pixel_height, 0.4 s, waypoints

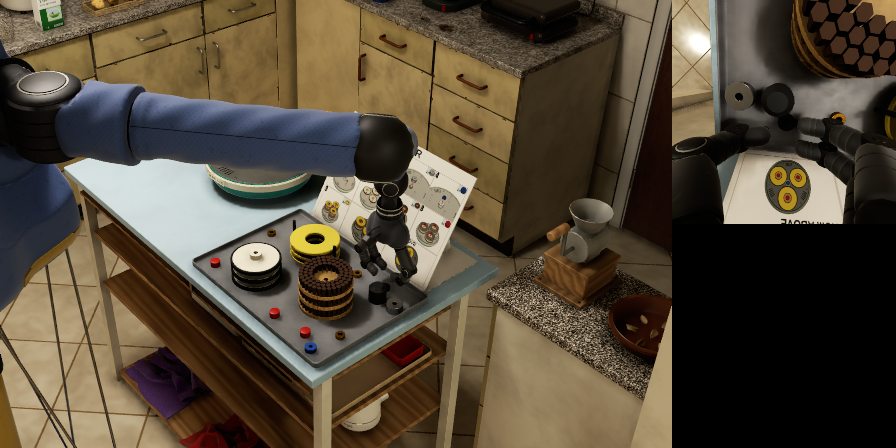R 129 1344 1675, 0 100 0, -70 0 71, 30, tips 0 -27 158, 15 25 160, -15 25 160. Base. Camera 1393, 0 58 81, 100 -1 0

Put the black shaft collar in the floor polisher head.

R384288004501500500501t500501500i500500499m500500500
